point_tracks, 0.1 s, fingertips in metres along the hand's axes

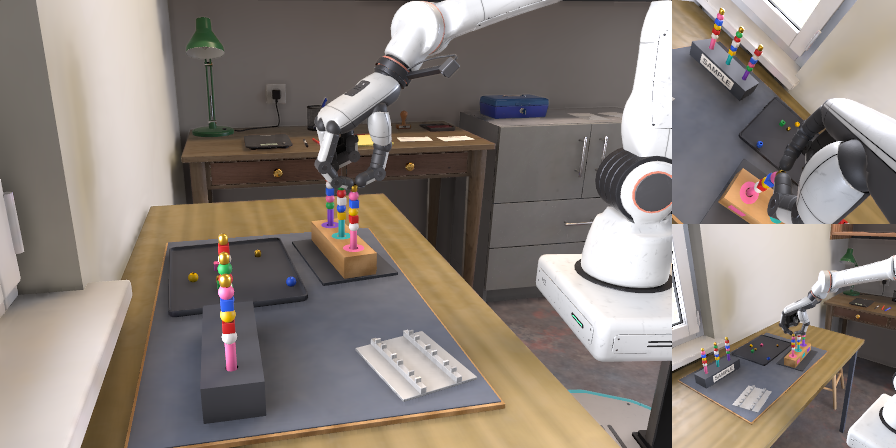R 28 -60 971, 0 94 33, -92 12 -36, 0, tips 24 52 154, 27 78 156, 9 64 89, -15 61 80, -31 59 72. Base. Camera 427, 0 -94 -33
0: (352.4, 116.9, 0.932)
1: (356.9, 187.3, 0.975)
2: (346.2, 188.5, 0.968)
3 thumb: (0.024, 0.052, 0.154)
4 index: (0.027, 0.078, 0.156)
5 middle: (0.009, 0.064, 0.089)
6 ring: (-0.015, 0.061, 0.080)
7 little: (-0.031, 0.059, 0.072)
base: (0.000, 0.000, 0.000)

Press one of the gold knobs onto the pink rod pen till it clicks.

0: (352.0, 116.6, 0.932)
1: (356.6, 186.9, 0.975)
2: (345.9, 188.1, 0.968)
3 thumb: (0.024, 0.054, 0.153)
4 index: (0.027, 0.076, 0.155)
6 ring: (-0.014, 0.061, 0.080)
7 little: (-0.030, 0.059, 0.072)
